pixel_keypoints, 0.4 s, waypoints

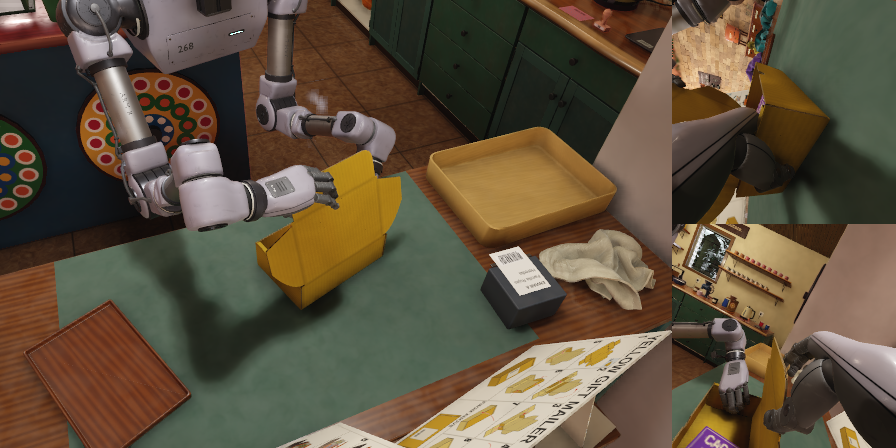R -53 -44 927, 32 30 90, 79 -61 -8, 57, tips 15 10 124, 24 83 125, 5 83 126, -14 83 122, -36 83 110. L 59 19 1189, 28 92 29, 76 -40 52, 3, tips 14 -38 124, 21 -55 125, 5 -56 125, -12 -58 120, -30 -58 109. Base. Camera 888, 5 -69 -72

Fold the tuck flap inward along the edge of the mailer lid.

R433408525455482502482440510t500500500i500500500m500501500r500500500l500501500 L509442505525511503520516506t507465482i498520491m500512494r500502500l499501500 B500500500
